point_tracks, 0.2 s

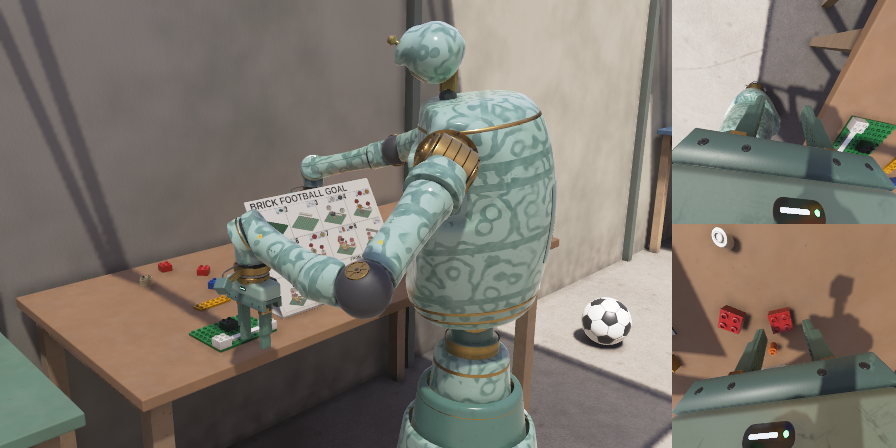R -68 29 2217, 1 96 27, -74 -17 65, 50. L -156 218 1340, 1 96 27, -70 -19 69, 51. Base. Camera 692, -1 -96 -28
0: (312.9, 195.6, 2.185)
1: (321.8, 234.2, 2.195)
2: (305.8, 230.2, 2.240)
10: (251.9, 277.6, 1.307)
11: (243.4, 330.6, 1.364)
12: (265.9, 341.7, 1.315)
base: (0.000, 0.000, 0.000)

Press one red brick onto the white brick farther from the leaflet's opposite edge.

0: (312.8, 197.7, 2.182)
1: (321.7, 236.2, 2.192)
2: (305.8, 232.2, 2.238)
10: (251.8, 277.5, 1.308)
11: (243.3, 330.6, 1.364)
12: (265.8, 341.6, 1.316)
base: (0.000, 0.000, 0.001)
